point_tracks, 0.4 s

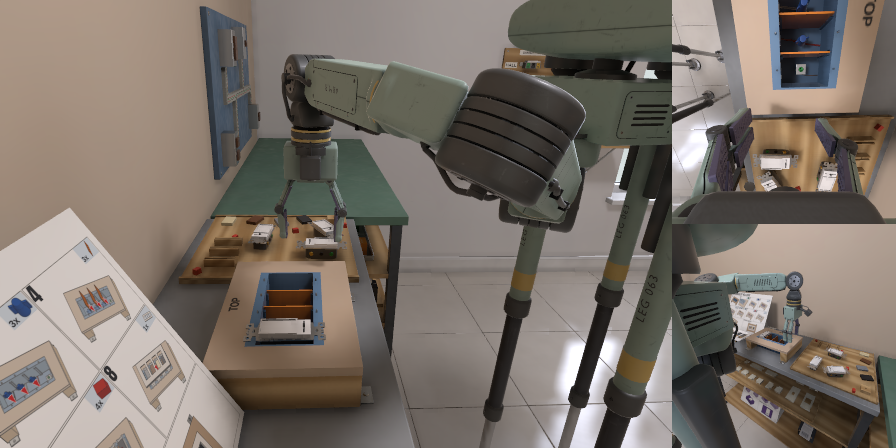R -43 9 729, -3 93 36, -100 -1 -4, 79. Base. Camera 405, 2 -93 -37
0: (310.0, 159.6, 0.685)
1: (338.6, 228.9, 0.730)
2: (280.7, 228.1, 0.727)
base: (0.000, 0.000, 0.000)

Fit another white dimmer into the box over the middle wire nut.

0: (319.8, 154.5, 0.797)
1: (344.3, 214.9, 0.842)
2: (294.2, 214.0, 0.840)
